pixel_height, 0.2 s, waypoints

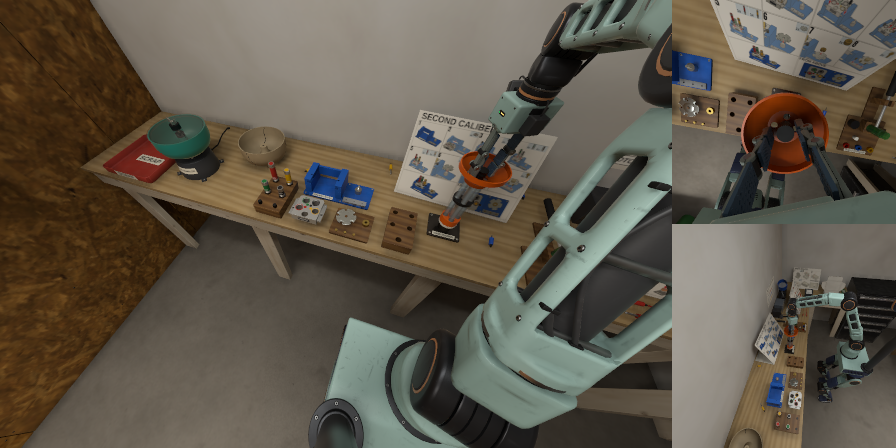R 387 400 453, 0 100 -1, 99 0 14, 39. Base. Camera 678, 0 82 57, 100 0 0

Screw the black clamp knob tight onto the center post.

R483168278500449500500 B500500500
